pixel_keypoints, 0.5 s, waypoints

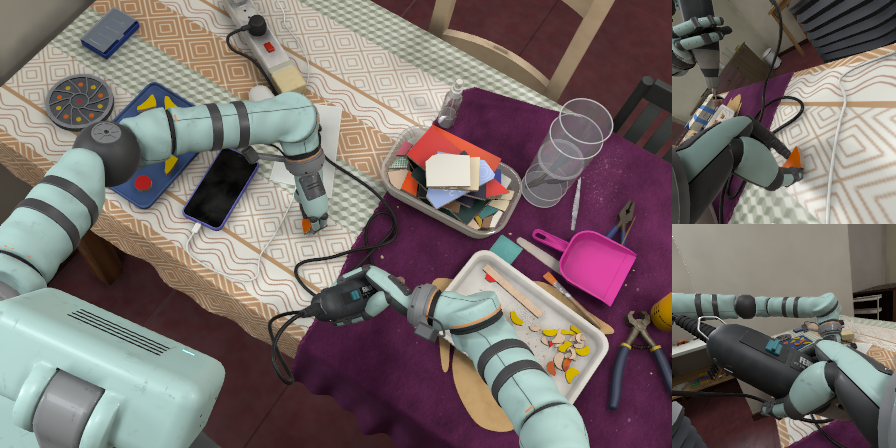R -3 114 1060, -87 42 26, -34 -89 30, 13, tips 11 14 106, 21 47 104, 5 33 91. L -44 -4 1272, -7 43 90, -47 -81 36, 7, tips 13 -25 105, 13 -52 106, 5 -37 57. Base. Camera 1155, 7 -44 -90

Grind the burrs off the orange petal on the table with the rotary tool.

R572567500500627502495607498t504514499i496486494m501496496 L475445499469484500477506499t500501500i500498500m500500500 B500500500
